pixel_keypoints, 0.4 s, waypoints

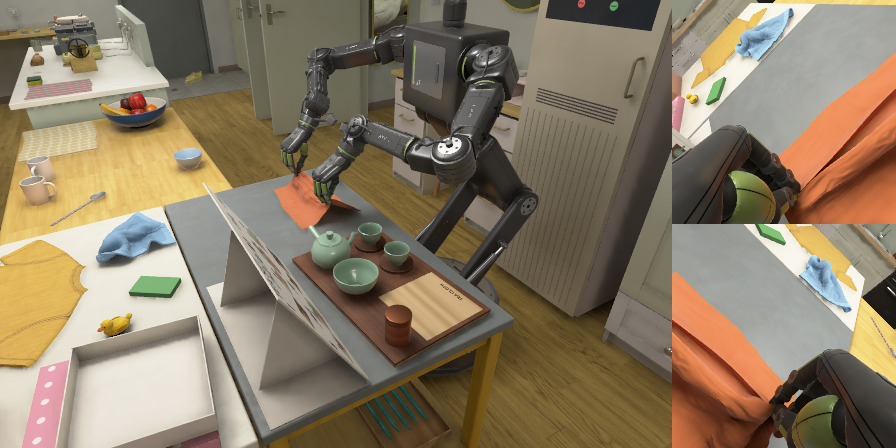R -125 -174 1475, 4 86 52, -80 34 -50, 0, tips 18 49 119, 23 58 126, 4 43 124, -13 47 122, -28 49 109. L -26 -75 1303, 5 85 52, 95 -19 23, 0, tips 16 -45 122, 22 -50 125, 4 -49 127, -12 -47 122, -28 -49 109. Base. Camera 1444, -3 -85 -52

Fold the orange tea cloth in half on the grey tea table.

R472335491477388492472390492t503526483i496472486m502491495r500500500l500500500 L504368492508426492502428492t506464476i496525487m502515491l500500500 B500500500
